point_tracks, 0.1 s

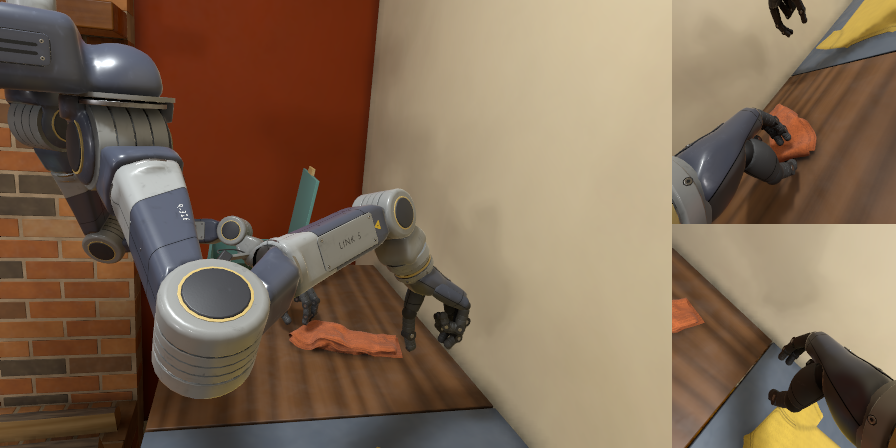R 147 183 737, -8 97 24, 92 -2 38, 48, tips 15 15 124, 24 78 125, 7 78 125, -10 40 66, -22 39 59. L -85 205 1019, 20 97 14, -92 14 38, 30, tips 15 -24 124, 23 -69 125, 6 -69 125, -10 -40 67, -21 -39 60. Base. Camera 1270, 8 -97 -24
0: (438.4, 267.0, 0.708)
1: (409.4, 341.5, 0.723)
2: (446.3, 336.6, 0.750)
3: (0.015, 0.015, 0.124)
4: (0.024, 0.078, 0.125)
5: (0.007, 0.078, 0.125)
6: (-0.010, 0.040, 0.066)
7: (-0.022, 0.039, 0.059)
10: (283.9, 264.2, 1.003)
11: (285.9, 317.6, 1.029)
12: (306.2, 316.2, 1.010)
13: (0.015, -0.024, 0.124)
14: (0.023, -0.069, 0.125)
15: (0.006, -0.069, 0.125)
16: (-0.010, -0.040, 0.067)
17: (-0.021, -0.039, 0.060)
base: (0.000, 0.000, 0.000)

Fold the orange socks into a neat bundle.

0: (421.3, 260.5, 0.749)
1: (393.6, 330.6, 0.767)
2: (430.4, 327.4, 0.789)
6: (-0.010, 0.040, 0.065)
7: (-0.021, 0.039, 0.059)
10: (279.7, 251.8, 1.005)
11: (281.7, 305.4, 1.031)
12: (301.9, 303.8, 1.012)
14: (0.024, -0.069, 0.126)
17: (-0.021, -0.039, 0.059)
